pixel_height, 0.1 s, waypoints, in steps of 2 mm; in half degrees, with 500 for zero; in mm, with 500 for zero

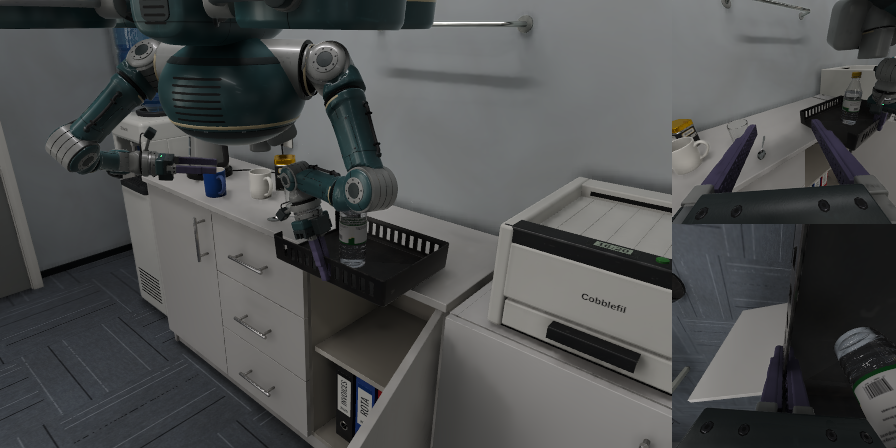R -20 515 954, 28 94 -20, 68 -5 73, 3. L -330 347 1247, 97 11 22, 22 -2 -98, 80. Camera 1357, 0 38 92, 100 0 0

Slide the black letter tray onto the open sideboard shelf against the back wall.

R300286422499500500497 L211165505
